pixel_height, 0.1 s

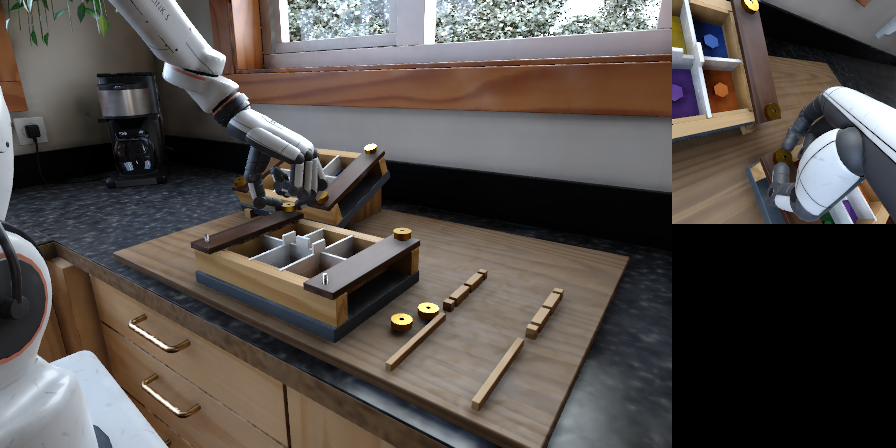R -94 246 785, 0 100 1, 100 0 1, 7, tips 25 46 154, 26 87 156, 9 61 101, -14 57 91, -30 56 81. Base. Camera 334, -1 33 94, 100 3 0

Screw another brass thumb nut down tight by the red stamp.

R287211088499547500493t503521490i504479488m500500495r500500496l501501497 B500500500
